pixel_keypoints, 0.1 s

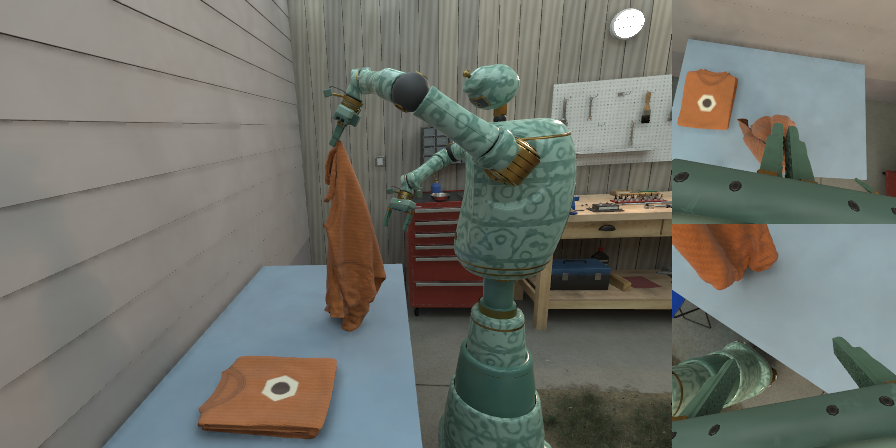R 258 9 1546, -34 94 -6, -59 -16 79, 110. L -8 -274 1180, -43 84 35, 25 -26 93, 5. Base. Camera 723, -7 -96 -25

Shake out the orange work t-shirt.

R566463500568505500547498500 L512325499498376503496376495
